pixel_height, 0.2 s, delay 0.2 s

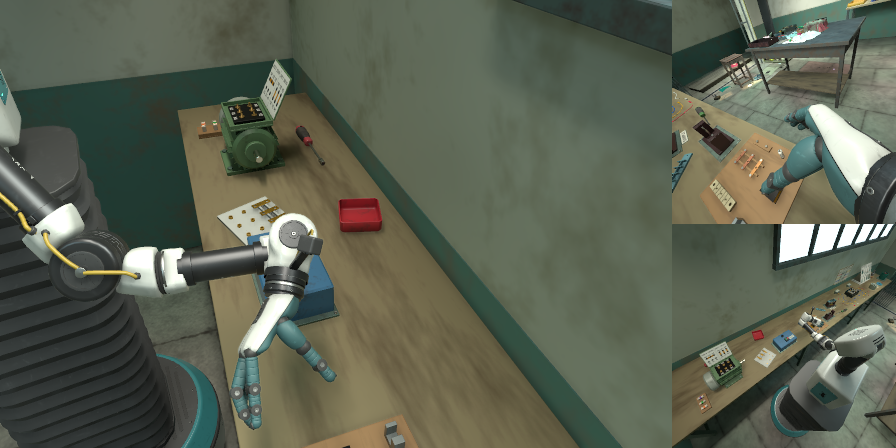R -66 573 375, 44 65 -62, -82 1 -57, 96, tips 15 -12 123, 21 106 124, 4 106 125, -13 107 122, -28 104 102. Base. Camera 747, -1 60 80, 100 1 0

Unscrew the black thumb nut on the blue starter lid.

R291398173500500500500 B491529541
